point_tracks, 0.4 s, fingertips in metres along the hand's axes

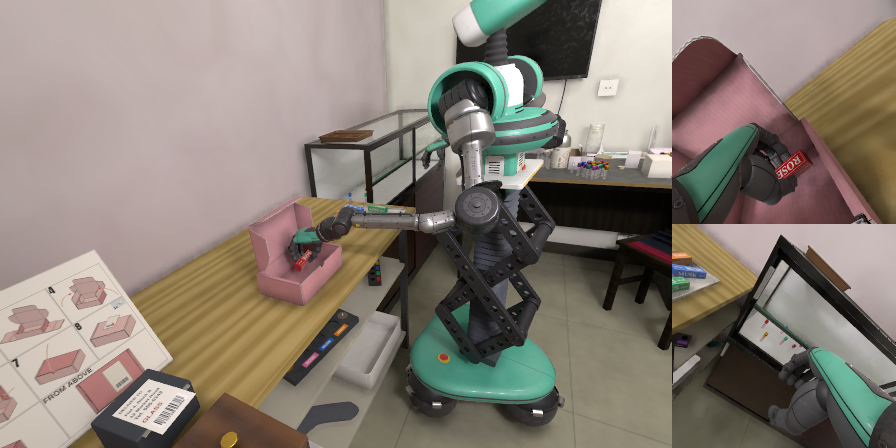R 451 -267 1561, 2 89 46, -85 -23 48, 40, tips 15 19 124, 21 74 125, 4 74 125, -13 74 122, -27 77 109. L -96 101 1046, -19 81 55, 85 42 -33, 18, tips 15 -28 124, 21 -62 125, 4 -61 125, -13 -59 121, -28 -58 109. Base. Camera 563, -10 -90 -41
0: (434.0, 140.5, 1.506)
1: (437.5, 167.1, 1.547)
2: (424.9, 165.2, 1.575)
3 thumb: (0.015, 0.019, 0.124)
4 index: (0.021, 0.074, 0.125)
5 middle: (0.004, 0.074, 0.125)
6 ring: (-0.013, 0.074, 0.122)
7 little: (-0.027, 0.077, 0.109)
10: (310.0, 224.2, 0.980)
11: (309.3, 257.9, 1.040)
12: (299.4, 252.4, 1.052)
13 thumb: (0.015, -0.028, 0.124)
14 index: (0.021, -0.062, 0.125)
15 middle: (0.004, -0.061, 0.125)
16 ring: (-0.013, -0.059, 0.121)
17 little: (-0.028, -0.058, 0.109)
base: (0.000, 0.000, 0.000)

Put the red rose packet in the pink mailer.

0: (434.1, 140.5, 1.505)
1: (437.5, 167.1, 1.546)
2: (424.9, 165.2, 1.575)
10: (311.1, 231.2, 0.989)
11: (308.4, 263.1, 1.052)
12: (302.4, 259.7, 1.059)
13 thumb: (0.015, -0.040, 0.121)
14 index: (0.021, -0.056, 0.123)
15 middle: (0.004, -0.056, 0.124)
16 ring: (-0.012, -0.058, 0.121)
